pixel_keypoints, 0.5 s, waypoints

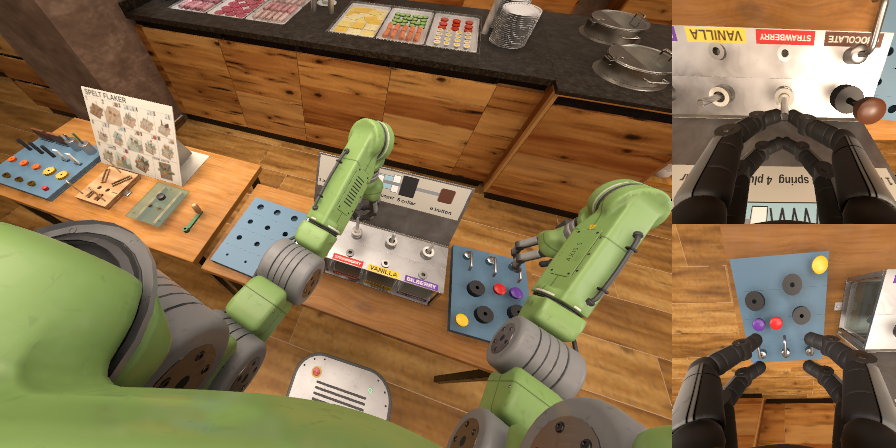R 494 106 645, 0 54 84, -95 -27 18, 46, tips 18 -31 147, 18 31 146, -18 31 146, -18 -31 146. L 72 -36 741, 0 54 84, -95 -27 17, 3, tips 18 9 145, 18 -9 146, -18 -6 145, -18 3 146. Base. Camera 835, 0 -55 -84

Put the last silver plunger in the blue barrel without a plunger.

R729527500709568499677554501t500500500i500501500m500501500r500499500 L527438501518478502528482500t500503500i500497500m500497500r500503500 B500500500
